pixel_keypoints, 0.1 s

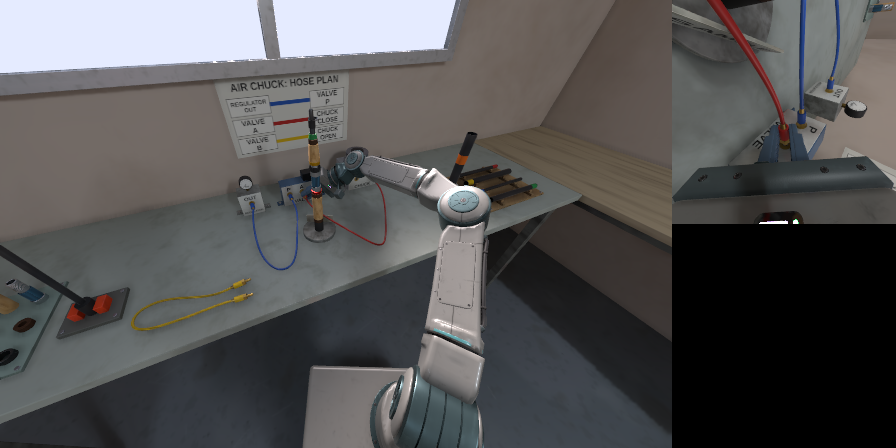R -109 -107 823, -81 38 45, -58 -40 -71, 13. Base. Camera 540, 0 -73 -68

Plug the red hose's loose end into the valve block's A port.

R493430511471453507466450519 B500500500
